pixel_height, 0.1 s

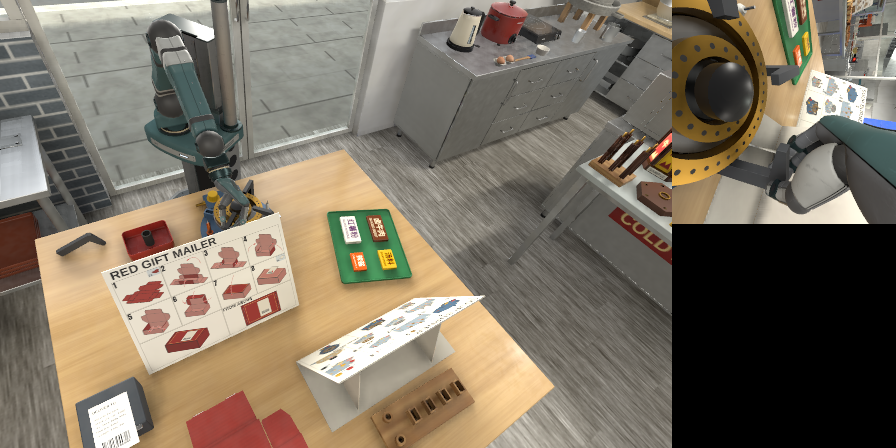R -199 866 687, -23 70 -67, 97 13 -20, 6, tips 15 36 123, 24 57 125, 7 57 125. Base. Camera 1007, 10 76 64, 99 -13 0

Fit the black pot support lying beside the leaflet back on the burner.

R227225141497500499494t501523490i497488495m498488494 B500500500
